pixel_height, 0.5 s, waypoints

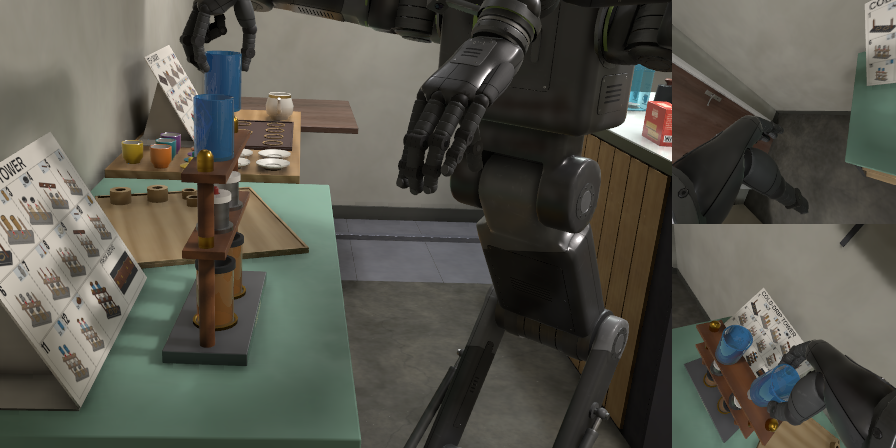R -166 128 1139, 0 100 1, -89 0 -46, 49, tips 15 14 124, 24 77 125, 6 78 125, -10 42 56, -22 42 51. L 121 184 752, 0 100 0, 69 0 72, 96, tips 15 12 123, 21 -106 124, 4 -106 125, -13 -107 122, -28 -104 102. Base. Camera 528, 1 31 95, 100 -4 0

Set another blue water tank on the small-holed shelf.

R224069389499499500485t501523496i499488498m500489497r500500500l500500500 L443168344500500500500 B500500500
